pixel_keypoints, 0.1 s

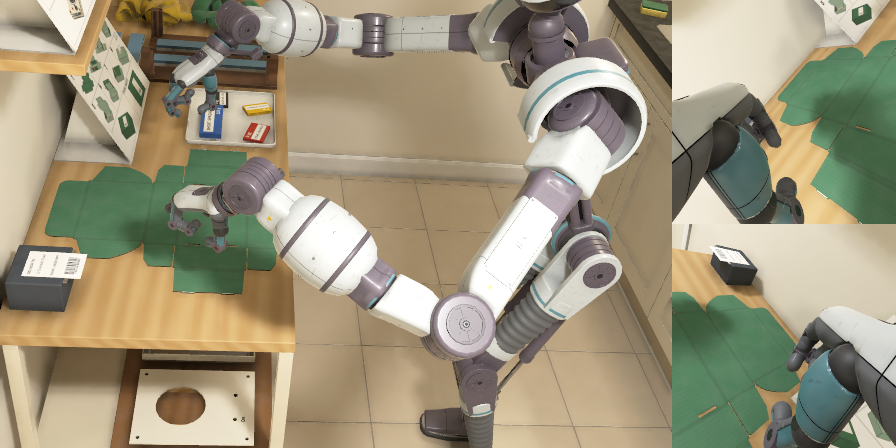R -356 -264 2042, -20 82 54, -79 19 -58, 26, tips 24 26 134, 25 90 135, 8 54 93. L -282 30 1694, -20 73 66, 86 45 -24, 26, tips 24 -26 134, 25 -90 135, 9 -54 93. Base. Camera 1246, 11 -78 -61

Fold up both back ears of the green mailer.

R350283513351348511337352512t500500500i500500500m500500500 L349459523353532522333514524t500500500i500500500m499500500 B500500500
